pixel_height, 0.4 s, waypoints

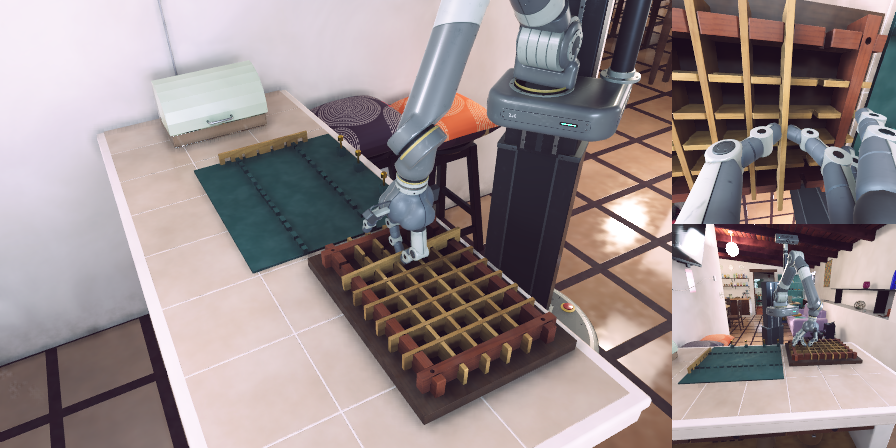R 98 715 897, -6 99 13, -44 -14 88, 2, tips 0 -14 175, 30 101 174, 0 11 178, -30 94 176. Base. Camera 794, -4 58 81, 100 6 0

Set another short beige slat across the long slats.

R403253071500501500498t500518492i500500500m500473485 B500500500
